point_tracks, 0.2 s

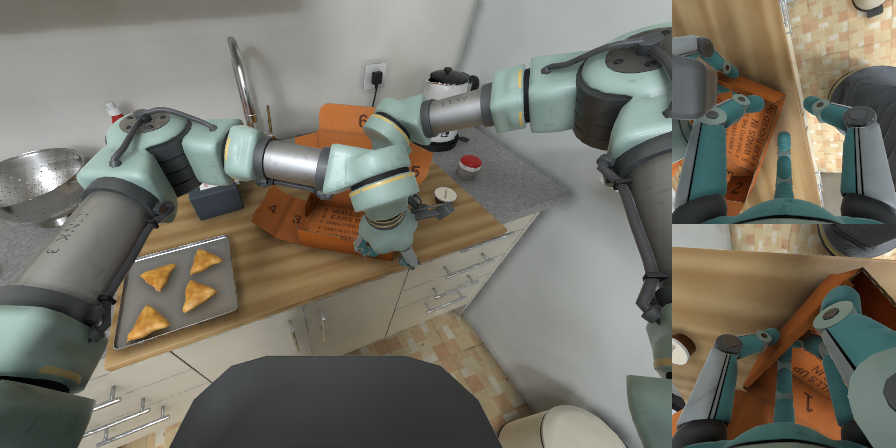R 134 -1 625, 17 68 71, -98 5 19, 4, tips 0 -14 145, 6 6 144, -6 4 144. L 108 47 534, 24 42 87, 58 66 -48, 52, tips 0 34 147, 30 -17 146, -29 -17 147. Base. Head 0 47. Camera 527, 0 -68 -73
0: (392.0, 181.4, 0.540)
1: (398.4, 222.2, 0.623)
2: (387.9, 222.7, 0.628)
3: (0.000, -0.014, 0.145)
4: (0.006, 0.006, 0.144)
5: (-0.006, 0.004, 0.144)
10: (385.6, 220.6, 0.429)
11: (402.9, 260.1, 0.517)
12: (378.1, 234.6, 0.551)
13: (0.000, 0.034, 0.147)
14: (0.030, -0.017, 0.146)
15: (-0.029, -0.017, 0.147)
base: (0.000, 0.000, 0.000)
head: (-0.001, 0.818)

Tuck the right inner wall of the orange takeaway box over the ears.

0: (392.0, 181.4, 0.540)
1: (397.6, 222.3, 0.624)
2: (388.7, 222.7, 0.628)
3: (0.000, -0.007, 0.142)
4: (0.000, 0.000, 0.140)
5: (-0.001, 0.001, 0.141)
10: (384.5, 223.3, 0.433)
11: (401.7, 262.2, 0.521)
12: (377.2, 236.7, 0.555)
13: (0.000, 0.033, 0.147)
14: (0.029, -0.017, 0.146)
15: (-0.029, -0.017, 0.146)
head: (-0.003, 0.818)
